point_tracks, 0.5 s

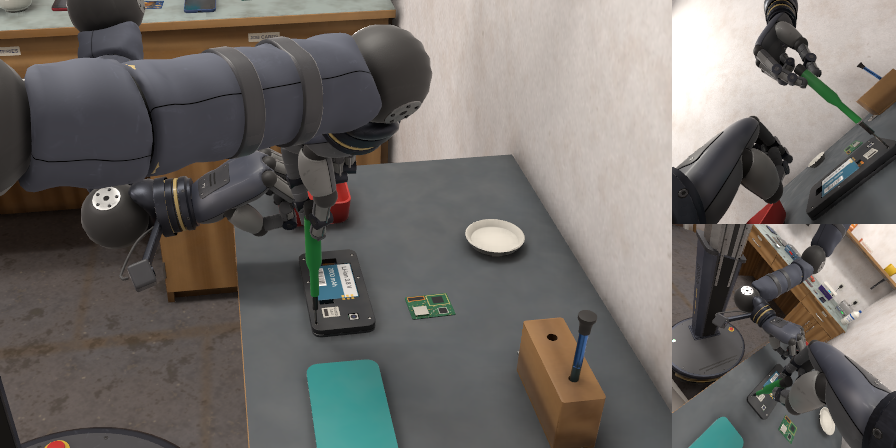R -23 -5 848, 1 82 58, -44 -52 73, 2, tips 16 34 124, 16 58 125, 6 45 63, -10 43 56, -22 42 51. L -21 -12 980, 85 30 43, -50 68 53, 0, tips 21 -44 80, 18 -48 125, 6 -43 74, -10 -40 67, -22 -39 60. Base. Camera 1489, -1 -83 -56
0: (308.6, 107.4, 0.779)
1: (316.4, 224.2, 0.840)
2: (306.6, 212.3, 0.857)
3: (0.016, 0.034, 0.124)
4: (0.016, 0.058, 0.125)
5: (0.006, 0.045, 0.063)
6: (-0.010, 0.043, 0.056)
7: (-0.022, 0.042, 0.051)
10: (218.2, 177.6, 0.929)
11: (311.8, 218.2, 0.985)
12: (320.6, 205.8, 0.975)
13: (0.021, -0.044, 0.080)
14: (0.018, -0.048, 0.125)
15: (0.006, -0.043, 0.074)
16: (-0.010, -0.040, 0.067)
17: (-0.022, -0.039, 0.060)
base: (0.000, 0.000, 0.000)

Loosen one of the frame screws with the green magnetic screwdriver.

0: (309.6, 107.6, 0.781)
1: (316.7, 223.5, 0.843)
2: (308.0, 212.9, 0.858)
3: (0.019, 0.062, 0.112)
4: (0.022, 0.029, 0.111)
5: (0.006, 0.044, 0.064)
6: (-0.011, 0.043, 0.056)
10: (218.2, 177.5, 0.929)
11: (311.8, 218.2, 0.986)
12: (320.6, 205.8, 0.975)
14: (0.017, -0.048, 0.124)
15: (0.006, -0.043, 0.075)
